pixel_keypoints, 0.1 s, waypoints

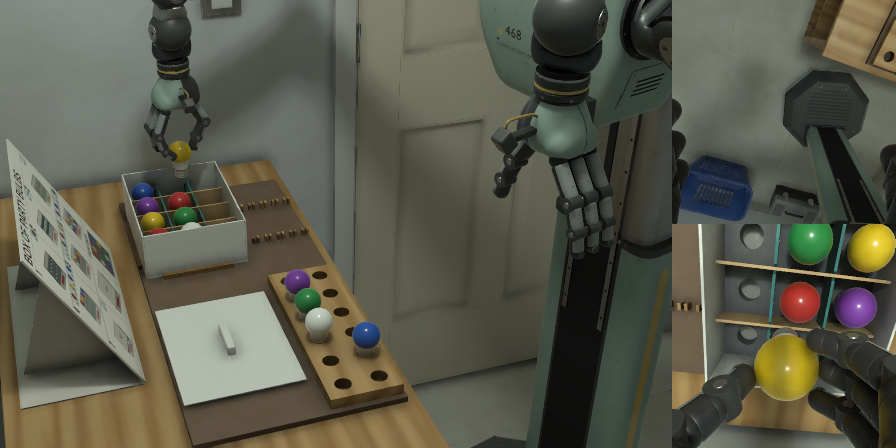R -303 -152 1889, 0 87 50, -87 25 -43, 39, tips 0 -27 144, 23 23 146, 0 30 146, -23 23 146. L 245 -15 1141, 0 86 51, -55 -42 72, 126, tips 0 76 145, 23 -74 147, 0 -74 147, -23 -74 147. Base. Camera 1014, 0 -86 -51

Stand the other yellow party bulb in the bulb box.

R331309518347389516326397519t500505499i500501500m500494499r500501500 L718340500665443500752520500 B500500500
